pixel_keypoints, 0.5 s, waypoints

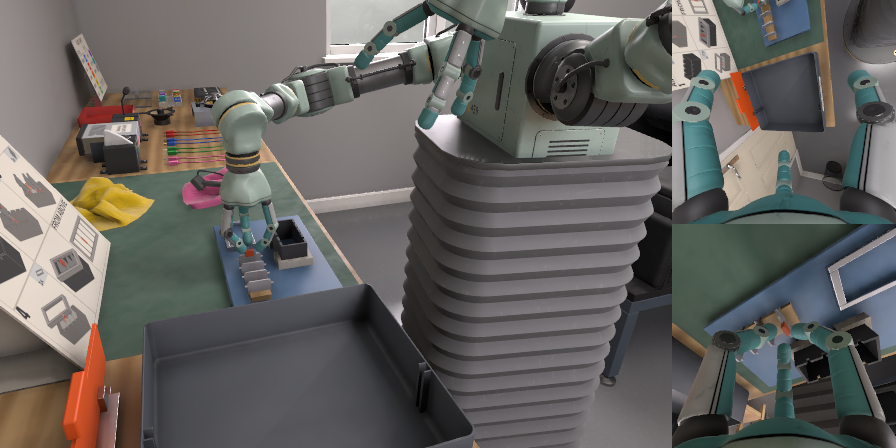R -164 36 934, -1 90 44, 66 -33 68, 20, tips 0 -18 146, 15 9 147, -15 9 147. L 100 -160 604, -43 76 49, 78 4 62, 142, tips 0 82 147, 71 -41 147, -71 -41 147. Base. Camera 513, 1 -90 -44

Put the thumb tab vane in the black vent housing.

R409451508410540514418534500t500504500i495497500m509494500 L634161500 B500500500
